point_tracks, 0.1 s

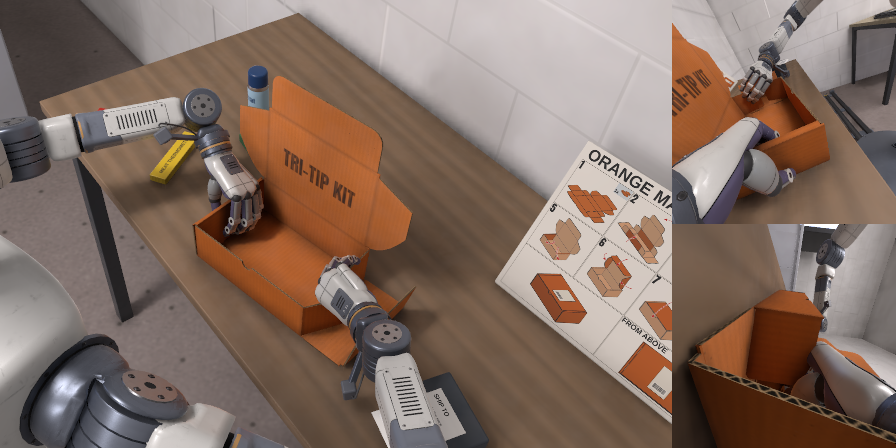R 22 98 1184, 24 -25 94, -87 -48 10, 0, tips 9 42 122, 21 52 125, 5 54 124, -13 55 123, -28 50 109. L -203 9 1272, -14 90 42, -77 -37 52, 9, tips 13 -30 124, 21 -53 123, 5 -54 121, -12 -64 120, -29 -67 109. Base. Camera 1798, 7 -68 -73
0: (330.4, 305.2, 1.071)
1: (352.6, 282.7, 1.183)
2: (342.5, 277.1, 1.185)
3: (0.009, 0.042, 0.122)
4: (0.021, 0.052, 0.125)
5: (0.005, 0.054, 0.124)
6: (-0.013, 0.055, 0.123)
7: (-0.028, 0.050, 0.109)
10: (230.4, 167.6, 1.221)
11: (220.4, 224.9, 1.279)
12: (231.0, 230.6, 1.264)
13: (0.013, -0.030, 0.124)
14: (0.021, -0.053, 0.123)
15: (0.005, -0.054, 0.121)
16: (-0.012, -0.064, 0.120)
17: (-0.029, -0.067, 0.109)
base: (0.000, 0.000, 0.000)

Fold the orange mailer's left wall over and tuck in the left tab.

0: (330.2, 309.9, 1.086)
1: (352.7, 285.2, 1.196)
2: (342.6, 279.8, 1.198)
3: (0.020, 0.080, 0.099)
4: (0.019, 0.029, 0.113)
5: (0.005, 0.042, 0.118)
6: (-0.012, 0.047, 0.119)
7: (-0.028, 0.049, 0.109)
10: (229.3, 163.1, 1.228)
11: (223.0, 224.1, 1.275)
12: (230.8, 227.0, 1.264)
13: (0.021, -0.076, 0.099)
14: (0.020, -0.037, 0.116)
15: (0.005, -0.049, 0.120)
16: (-0.012, -0.061, 0.119)
17: (-0.027, -0.066, 0.109)
